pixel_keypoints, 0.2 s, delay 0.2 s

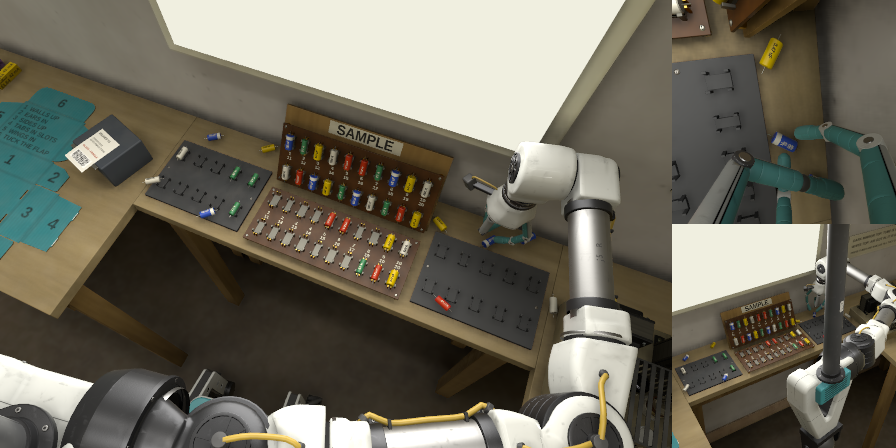R 315 21 930, 6 34 94, 87 -48 12, 50, tips 0 53 154, 17 10 199, -18 10 200. Base. Camera 873, -2 -47 -88

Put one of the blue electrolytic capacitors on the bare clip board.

R667482502635526501665499502t500500500i500500500m499500500 B500500500
